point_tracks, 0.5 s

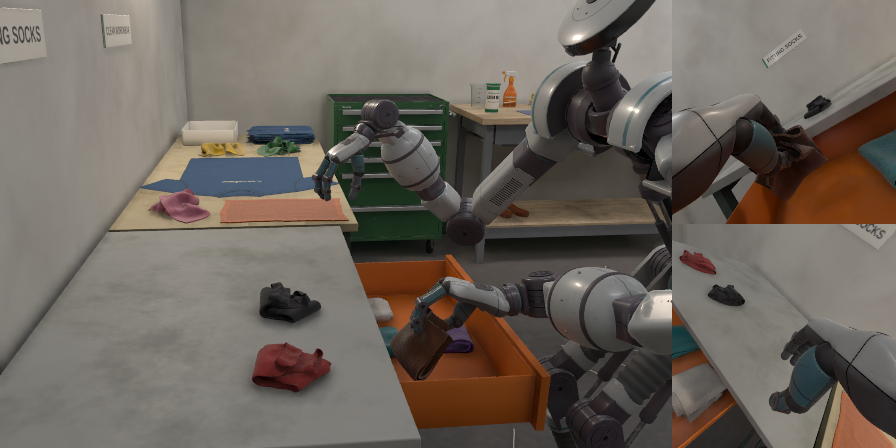R 10 -83 1728, -12 97 23, -83 2 -55, 65, tips 21 15 153, 30 101 154, 6 101 155. L 179 212 1291, -71 69 12, 69 66 30, 9, tips 22 -45 152, 30 -73 154, 6 -75 154. Base. Camera 1394, 1 -95 -30
0: (344.2, 149.0, 1.700)
1: (351.4, 192.6, 1.751)
2: (325.5, 192.5, 1.704)
3: (0.021, 0.015, 0.153)
4: (0.030, 0.101, 0.154)
5: (0.006, 0.101, 0.155)
10: (466.2, 287.0, 1.277)
11: (427.3, 331.0, 1.295)
12: (418.3, 322.5, 1.287)
13: (0.022, -0.045, 0.152)
14: (0.030, -0.073, 0.154)
15: (0.006, -0.075, 0.154)
base: (0.000, 0.000, 0.000)

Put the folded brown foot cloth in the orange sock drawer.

0: (344.2, 149.0, 1.700)
1: (351.3, 192.6, 1.751)
2: (325.5, 192.5, 1.704)
4: (0.030, 0.100, 0.154)
5: (0.006, 0.100, 0.155)
10: (459.8, 290.9, 1.279)
11: (419.9, 333.6, 1.297)
12: (413.5, 327.7, 1.291)
13: (0.022, -0.052, 0.150)
14: (0.029, -0.066, 0.152)
15: (0.006, -0.073, 0.153)
